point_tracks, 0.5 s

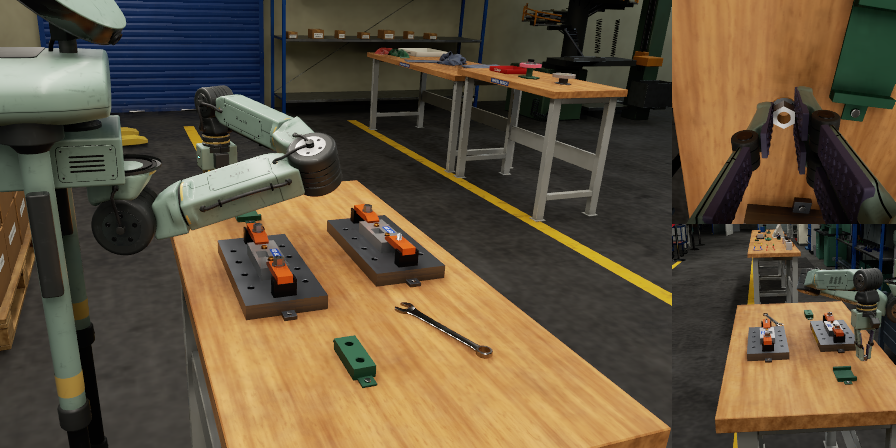R -281 -47 1480, -3 93 36, 90 -13 42, 16. Base. Camera 540, 3 -94 -35
0: (215.9, 154.7, 1.437)
1: (210.5, 204.2, 1.472)
2: (225.2, 202.4, 1.488)
base: (0.000, 0.000, 0.000)

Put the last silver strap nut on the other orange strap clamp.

0: (256.3, 134.5, 1.364)
1: (254.4, 187.3, 1.399)
2: (260.0, 185.3, 1.415)
